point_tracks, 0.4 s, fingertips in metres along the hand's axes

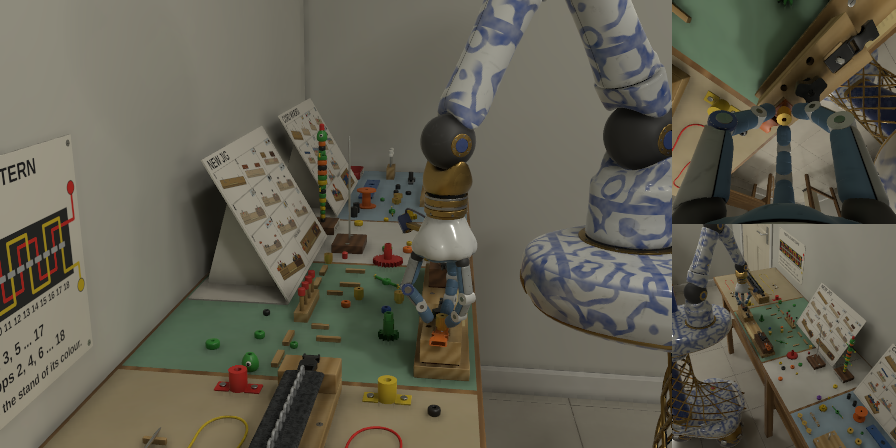R 154 129 1052, 1 96 28, 100 -2 5, 23, tips 0 -20 146, 17 10 147, -17 9 146. Base. Camera 503, -1 -96 -27
0: (443.8, 233.0, 1.018)
1: (426.3, 312.5, 1.051)
2: (455.7, 311.7, 1.053)
3 thumb: (0.000, -0.020, 0.146)
4 index: (0.017, 0.010, 0.147)
5 middle: (-0.017, 0.009, 0.146)
base: (0.000, 0.000, 0.000)

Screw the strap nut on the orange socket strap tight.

0: (443.6, 232.7, 1.018)
1: (427.7, 312.2, 1.051)
2: (454.0, 311.7, 1.052)
3 thumb: (0.000, -0.017, 0.146)
4 index: (0.013, 0.008, 0.147)
5 middle: (-0.014, 0.008, 0.146)
